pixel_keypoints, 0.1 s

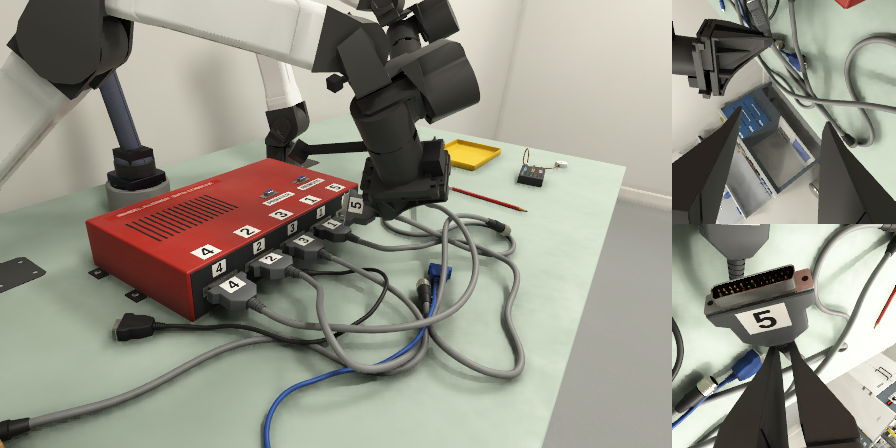R 69 -17 609, 36 54 76, 20 -84 50, 9. L 90 -164 720, 6 86 -50, 40 44 81, 63. Camera 334, 5 -89 -44

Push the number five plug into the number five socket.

R516392491545480505548462494 L543276502552377498542319491
